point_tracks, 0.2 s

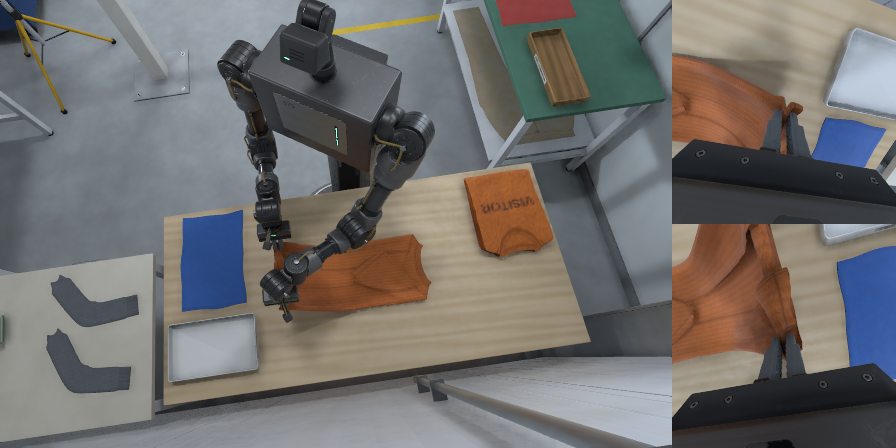R -208 80 1435, 4 58 82, -99 12 -4, 8. L -177 270 1359, 0 43 90, -99 12 -6, 9. Base. Camera 1590, -5 -32 -95
0: (272.0, 226.1, 1.337)
1: (281.5, 244.5, 1.436)
2: (273.9, 245.5, 1.434)
10: (278.9, 292.3, 1.251)
11: (279.2, 302.3, 1.358)
12: (287.6, 301.2, 1.360)
base: (0.000, 0.000, 0.000)

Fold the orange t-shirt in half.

0: (270.8, 220.8, 1.313)
1: (280.3, 242.3, 1.405)
2: (272.5, 243.3, 1.404)
10: (278.2, 289.1, 1.223)
11: (277.6, 301.2, 1.328)
12: (285.8, 300.1, 1.330)
